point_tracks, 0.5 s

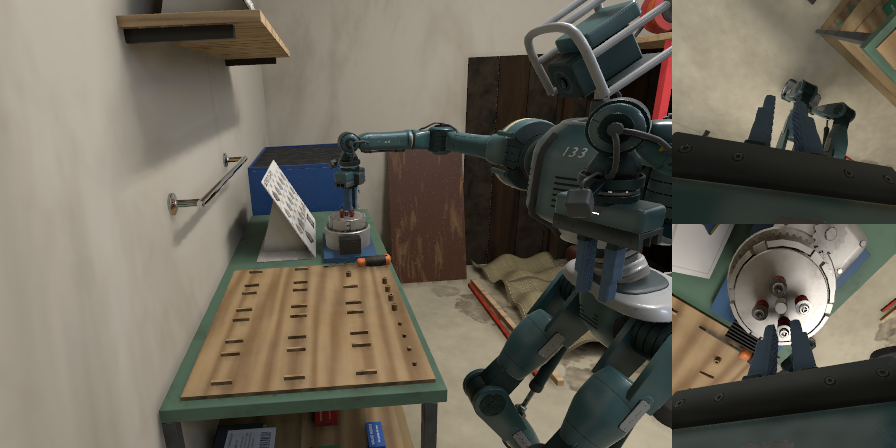R 51 -59 1427, 6 95 30, 58 -28 76, 16. L 341 83 572, 6 95 30, -44 -25 86, 21. Base. Camera 536, -5 -95 -30
0: (348.7, 169.0, 1.391)
1: (347.3, 206.4, 1.414)
2: (353.4, 203.8, 1.441)
10: (606.7, 197.7, 0.535)
11: (580.0, 280.4, 0.589)
12: (609.9, 292.1, 0.554)
base: (0.000, 0.000, 0.000)

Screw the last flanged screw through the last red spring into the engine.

0: (348.4, 169.0, 1.391)
1: (345.7, 205.1, 1.431)
2: (354.6, 205.2, 1.424)
10: (606.4, 197.8, 0.535)
11: (579.8, 280.5, 0.589)
12: (609.7, 292.1, 0.554)
